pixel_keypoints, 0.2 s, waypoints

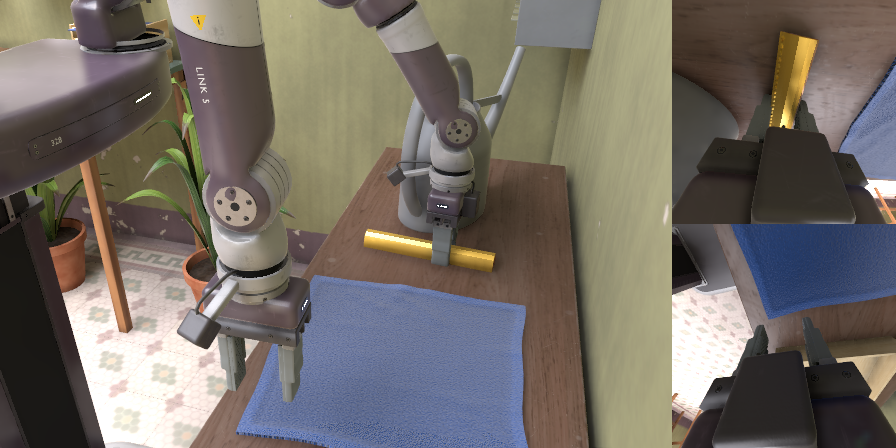R -77 164 612, 0 87 48, 97 13 -23, 51. L 181 46 969, 1 88 48, -38 44 -81, 35. Base. Camera 518, -1 -88 -48

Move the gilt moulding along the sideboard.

R421590501397719502460739500 L612441493604542508607534479 B500500500
